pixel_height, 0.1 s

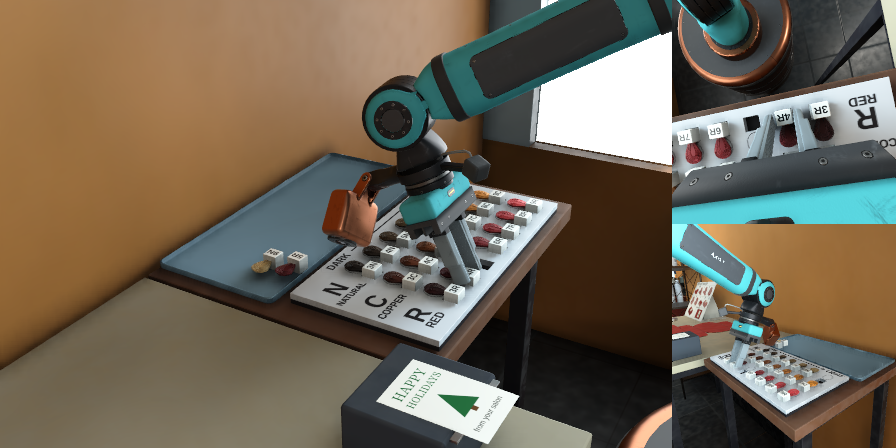R 154 557 930, 37 90 -23, -53 0 -85, 27. Base. Camera 589, -1 46 89, 100 3 0

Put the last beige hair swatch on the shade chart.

R464256051500499500500
